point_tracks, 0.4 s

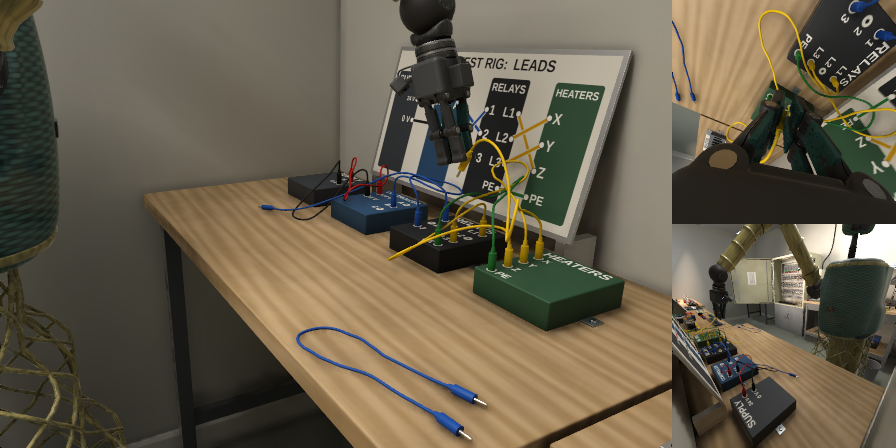R 190 -116 925, 20 98 9, 71 -21 67, 11. Base. Camera 1230, 0 -95 -30
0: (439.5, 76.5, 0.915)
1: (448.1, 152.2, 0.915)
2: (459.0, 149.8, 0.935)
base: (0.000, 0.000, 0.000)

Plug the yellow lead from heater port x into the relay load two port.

0: (439.9, 101.4, 1.022)
1: (461.2, 161.4, 0.985)
2: (469.9, 160.2, 0.994)
